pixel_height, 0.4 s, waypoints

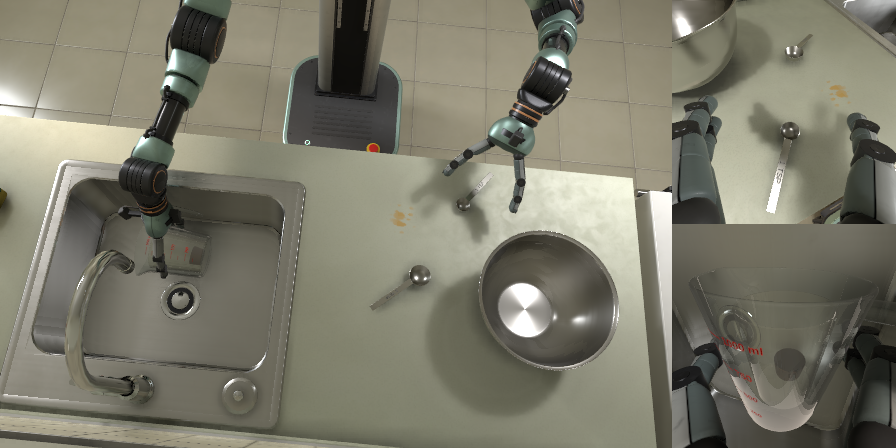R -334 1224 354, 2 94 -33, 5 33 94, 111, tips 0 -67 146, 12 65 147, -12 60 147. L 335 1025 431, -42 57 -71, -86 0 51, 126, tips 0 75 145, 12 -74 147, -12 -74 147. Camera 1284, 4 95 32, 100 -4 0

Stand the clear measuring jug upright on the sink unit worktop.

R169247063500499500479t500543499i500468502m500470501 L481186259
